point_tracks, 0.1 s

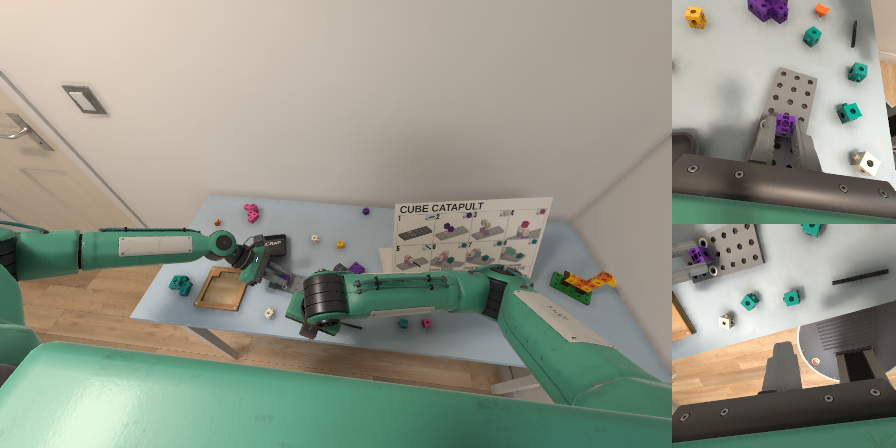R -65 237 578, -22 54 81, 93 37 1, 0. L -161 164 741, 71 51 49, -10 76 -64, 19. Base. Head 6 50. Camera 1487, 0 -64 -77
0: (315.9, 309.8, 0.481)
1: (303.9, 320.7, 0.578)
2: (311.7, 323.8, 0.579)
10: (247.7, 259.5, 0.683)
11: (280.8, 282.5, 0.729)
12: (283.9, 270.9, 0.754)
base: (0.000, 0.000, 0.000)
head: (0.108, 0.873)

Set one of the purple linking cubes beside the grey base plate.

0: (315.7, 309.9, 0.481)
1: (303.8, 320.8, 0.578)
2: (311.6, 323.8, 0.578)
10: (247.1, 259.8, 0.683)
11: (281.1, 279.8, 0.735)
12: (282.7, 273.9, 0.748)
